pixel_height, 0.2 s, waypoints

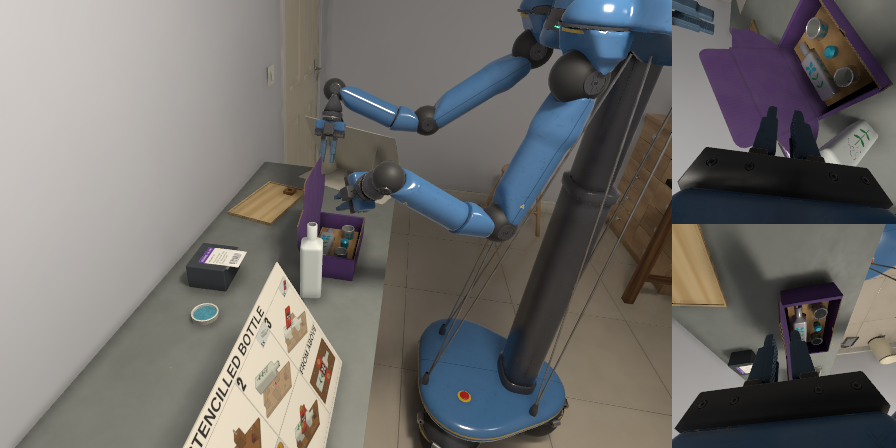R -3 526 1315, -7 93 -37, 99 1 -15, 20. L 41 526 1007, -43 64 64, 21 76 -62, 21. Base. Camera 773, 3 51 86, 100 -5 0

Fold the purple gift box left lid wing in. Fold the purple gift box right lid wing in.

R325158246496503499500 L326192277474562536500 B500500499
